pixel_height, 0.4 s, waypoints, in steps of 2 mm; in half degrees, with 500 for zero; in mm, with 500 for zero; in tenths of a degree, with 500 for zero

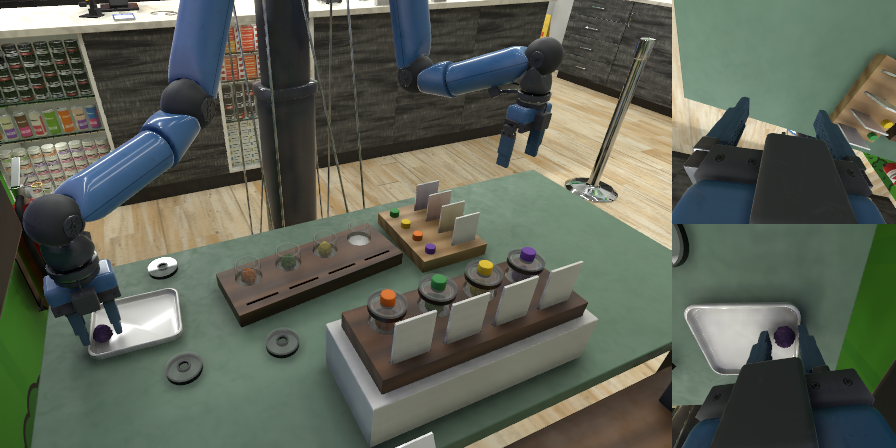R -393 579 524, 0 100 0, -86 0 -51, 40. L 430 454 954, 0 100 0, -83 0 -56, 94. Base. Camera 1466, 1 56 83, 100 -1 0

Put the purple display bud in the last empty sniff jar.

R100329443500500500488 L517154506 B500500500
